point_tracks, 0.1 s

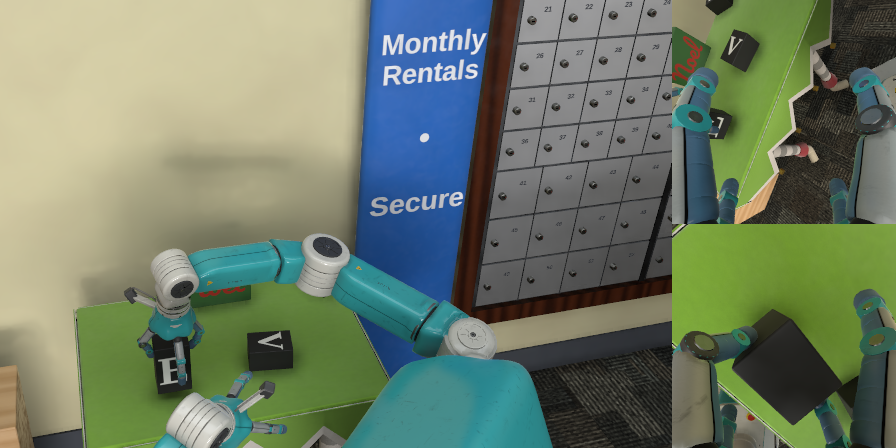R -314 236 1599, -17 70 70, 91 -17 38, 62, tips 0 -38 123, 75 0 122, 0 38 123, -75 0 122. L -159 320 1367, 14 20 97, 97 15 -17, 126, tips 0 73 123, 73 0 123, 0 -73 123, -73 0 123. Camera 1769, 4 -85 -53
0: (172.1, 307.7, 1.516)
1: (148.8, 352.0, 1.584)
2: (191.2, 342.2, 1.615)
3: (0.000, -0.038, 0.123)
4: (0.075, 0.000, 0.122)
5: (0.000, 0.038, 0.123)
6: (-0.075, 0.000, 0.122)
10: (216.9, 422.2, 1.251)
11: (280.5, 428.3, 1.354)
12: (195.0, 411.2, 1.380)
13: (0.000, 0.073, 0.123)
14: (0.073, 0.000, 0.123)
15: (0.000, -0.073, 0.123)
16: (-0.073, 0.000, 0.123)

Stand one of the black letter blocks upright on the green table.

0: (172.0, 312.2, 1.520)
1: (152.6, 354.8, 1.592)
2: (187.5, 346.8, 1.618)
3: (0.000, -0.031, 0.122)
5: (0.000, 0.027, 0.121)
10: (216.9, 422.2, 1.251)
11: (280.6, 428.3, 1.354)
12: (195.1, 411.3, 1.380)
